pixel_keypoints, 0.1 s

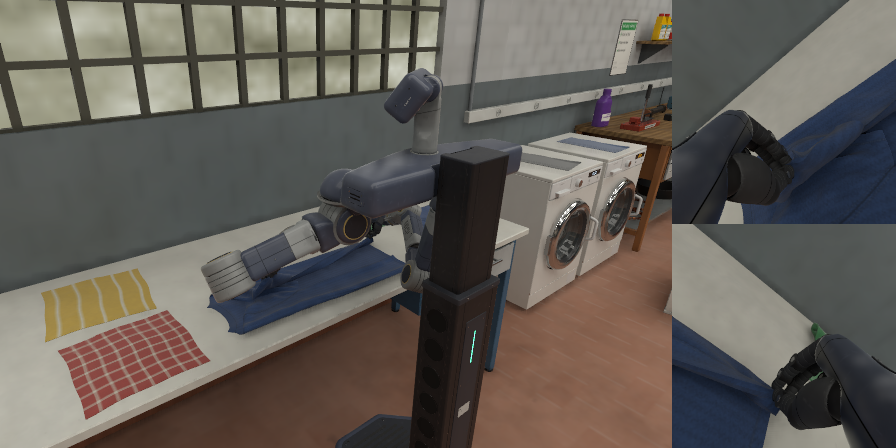R 135 47 1790, -21 77 61, -59 -60 55, 0, tips 17 48 121, 21 59 126, 4 54 125, -12 49 122, -28 51 109. L -202 158 1434, -13 83 54, 60 49 -63, 0, tips 15 -48 121, 17 -60 126, 4 -56 125, -13 -51 122, -27 -53 109. Base. Camera 1611, 0 -92 -40

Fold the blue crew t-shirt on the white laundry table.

R541484500535521501532516501t502523487i499478491m500492495r500500500l500500500 L439538499439586500435581500t504475486i502521491m501508496r500500500l500500500 B500500500
